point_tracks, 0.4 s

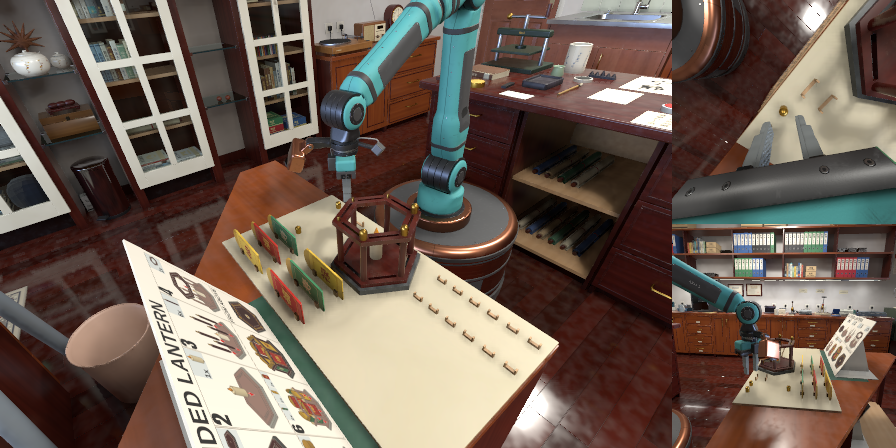R 31 -83 912, 6 81 58, -1 59 -81, 32. Base. Camera 546, -5 -81 -58
0: (344.2, 151.1, 0.842)
1: (346.1, 187.6, 0.933)
2: (346.4, 197.5, 0.891)
base: (0.000, 0.000, 0.000)

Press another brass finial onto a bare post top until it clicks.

0: (344.9, 157.3, 0.853)
1: (346.5, 192.6, 0.944)
2: (346.8, 202.7, 0.902)
